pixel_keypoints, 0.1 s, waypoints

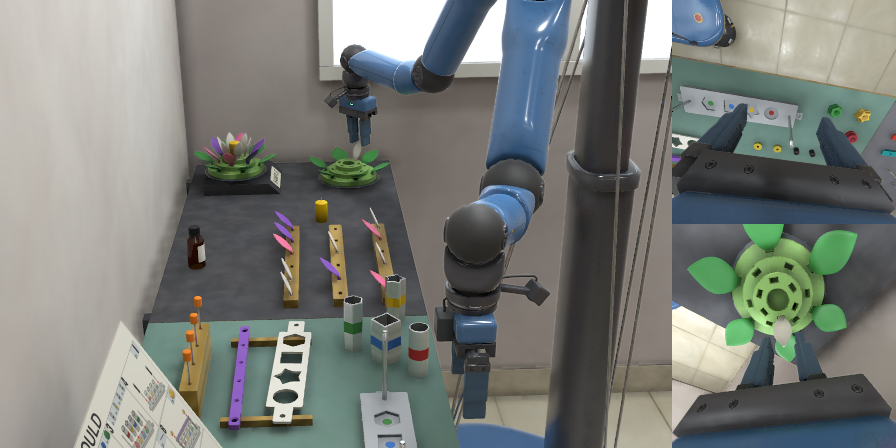R 64 -229 2520, 7 89 46, -74 -26 62, 30. L 176 216 1244, 1 92 40, 2 40 -92, 94. Base. Camera 1729, -1 -92 -40

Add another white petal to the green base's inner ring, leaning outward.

R520298494531365493515358495 L634622500 B500500500
